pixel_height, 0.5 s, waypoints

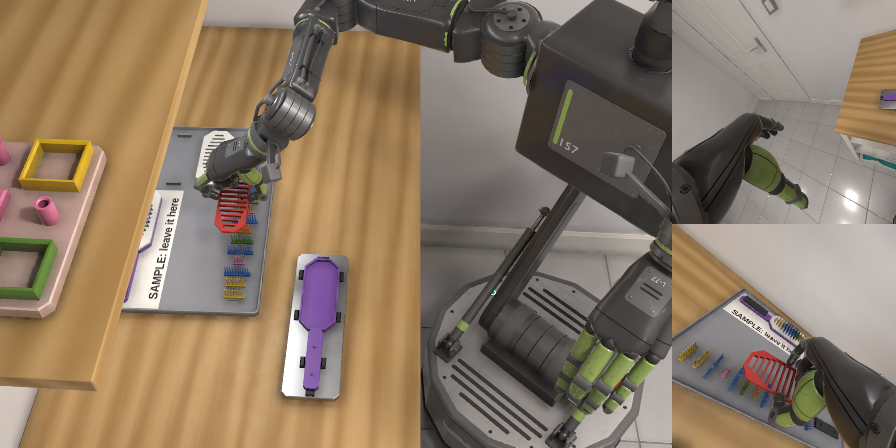R -187 1003 833, -1 100 -1, -100 -1 6, 30, tips 17 17 107, 16 78 108, 6 44 63, -10 42 56, -22 41 51. L 277 735 393, 0 100 0, 70 0 71, 96, tips 15 12 123, 21 -106 124, 4 -106 125, -13 -107 122, -28 -104 102. Base. Camera 1087, -1 79 61, 100 1 0

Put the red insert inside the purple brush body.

R295270075500501500485t500506499i501492498m500500500r500499500l501499501 L599352351 B500500500
